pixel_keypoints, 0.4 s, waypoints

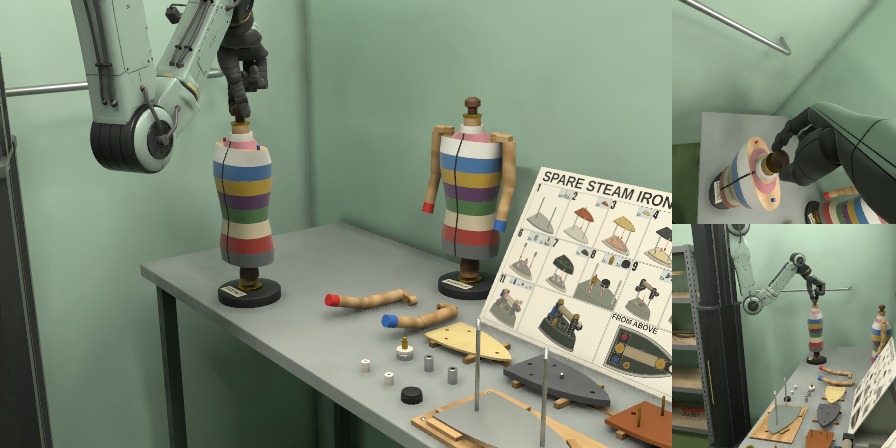R -179 -219 1609, 4 96 27, 12 -27 96, 4, tips 5 38 149, 35 70 150, 8 54 85, -14 50 75. Base. Camera 598, -2 -96 -27

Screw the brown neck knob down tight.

R399226500402325502405323498t516506497i489494496m500500500r500500500 B500500500
